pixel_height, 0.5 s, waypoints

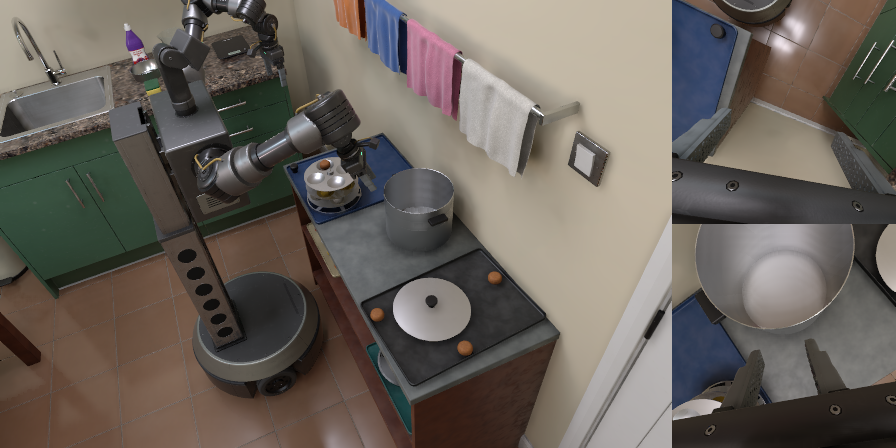R -8 968 1175, 42 91 -1, -2 0 -100, 46. L -337 876 1740, 0 100 0, -53 0 85, 110. Base. Camera 1184, -9 69 72, 99 12 0

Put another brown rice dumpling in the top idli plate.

R407218213500541500500 L276076308 B500500500
